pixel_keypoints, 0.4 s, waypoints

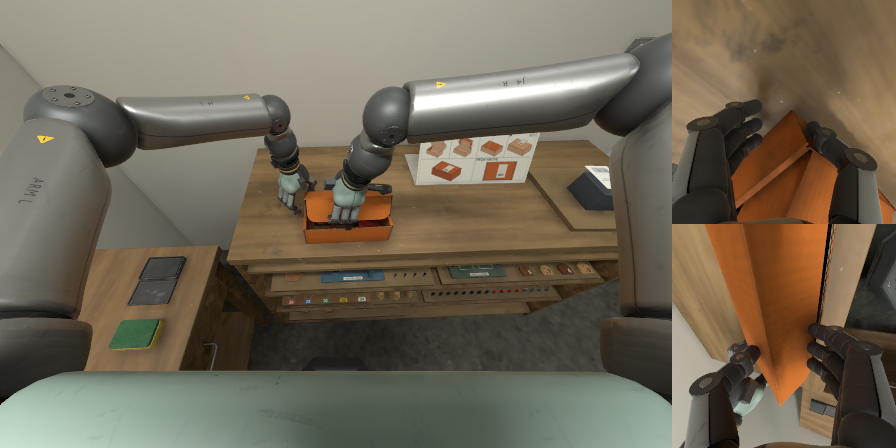R 7 -53 601, -22 28 94, 6 96 -27, 54, tips 0 -37 145, 23 36 147, 0 35 147, -23 35 147. L -112 -78 741, 10 52 85, 73 -62 30, 50, tips 0 35 145, 23 -33 146, 0 -33 146, -23 -33 146. Base. Head 0 53. Camera 594, 0 -60 -80

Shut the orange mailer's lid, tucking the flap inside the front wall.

R513447554501457542503490547t500501500i500499500m500500500r500500500 L456425501473454501457473501t500500500i500500500m500500500r500500500 B500500500
